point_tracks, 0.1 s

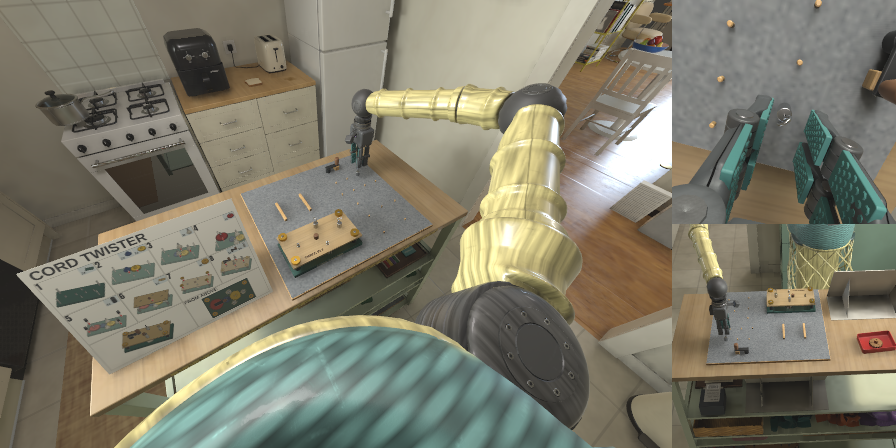R 96 -264 1014, 0 65 76, -50 -66 56, 30. Base. Head -36 50. Camera 1594, 0 -65 -76
0: (360.5, 132.4, 0.923)
1: (361.5, 162.5, 1.000)
2: (354.7, 156.3, 1.028)
base: (0.000, 0.000, 0.000)
head: (-0.629, 0.868)

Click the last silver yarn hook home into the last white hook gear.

0: (360.0, 137.2, 0.937)
1: (361.0, 166.5, 1.015)
2: (354.4, 160.3, 1.043)
